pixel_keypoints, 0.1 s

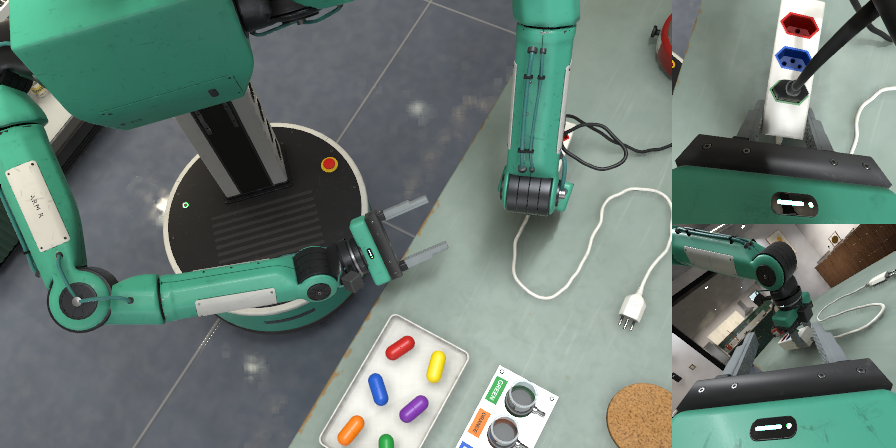R 154 1 1168, 91 -40 -14, 42 90 16, 72. L 358 -68 1269, 33 -8 94, 90 32 -29, 48. Camera 1208, -15 -40 -91

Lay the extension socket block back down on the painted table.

R526542500582461500604537500 L696448508716452508685437506
